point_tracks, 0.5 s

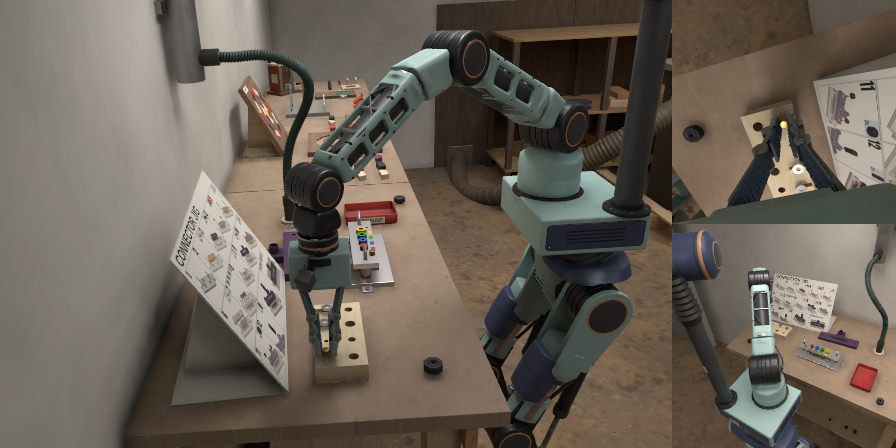R -18 201 986, 5 92 40, -100 6 -1, 11. Base. Camera 1503, -5 -91 -40
0: (320.1, 280.1, 0.938)
1: (333.8, 341.9, 0.987)
2: (315.2, 343.1, 0.986)
base: (0.000, 0.000, 0.000)

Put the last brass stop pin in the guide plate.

0: (320.4, 247.4, 0.935)
1: (333.1, 311.2, 0.983)
2: (316.6, 312.2, 0.983)
